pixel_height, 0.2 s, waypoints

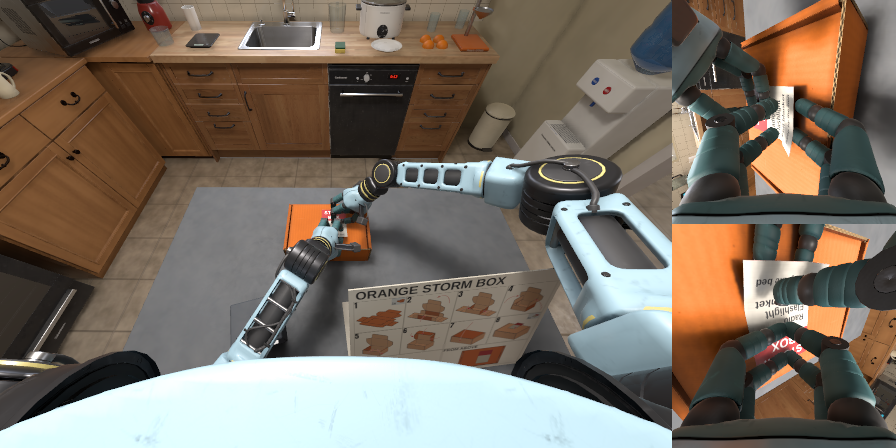R 1 570 393, -59 81 0, -81 -59 0, 0, tips 19 -3 128, 19 6 131, -19 7 131, -19 -2 127. L -5 560 326, 24 69 69, 0 71 -71, 17, tips 18 19 130, 19 -14 129, -19 -14 129, -19 13 129. Base. Head 0 57. Camera 665, 0 84 54, 100 0 0

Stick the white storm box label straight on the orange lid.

R335216093500500499500t500515492i500470479m500469479r500523485 L334232111501500500511t500503501i500492502m500492502r500518504 B500500500 E498499
